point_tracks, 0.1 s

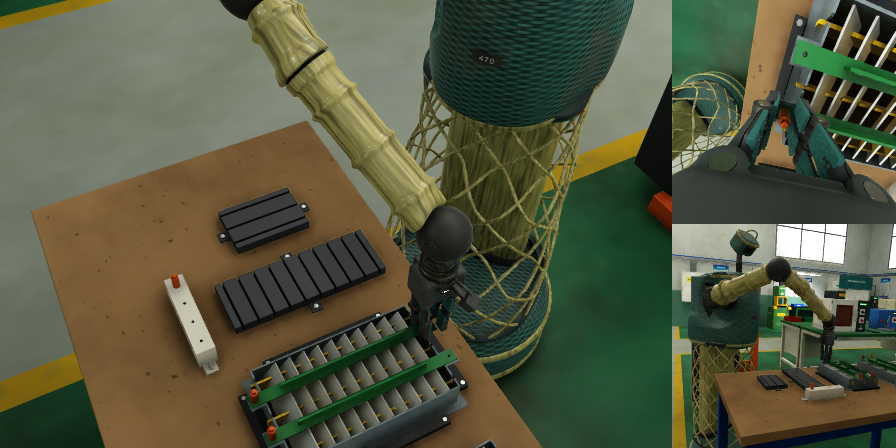R 164 166 1294, 0 65 76, -89 34 -29, 22. Base. Camera 1166, 0 -65 -76
0: (435.6, 276.7, 1.203)
1: (438.5, 312.9, 1.300)
2: (417.9, 321.9, 1.288)
base: (0.000, 0.000, 0.000)

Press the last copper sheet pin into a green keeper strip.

0: (436.2, 272.1, 1.193)
1: (439.1, 308.8, 1.290)
2: (418.4, 317.9, 1.278)
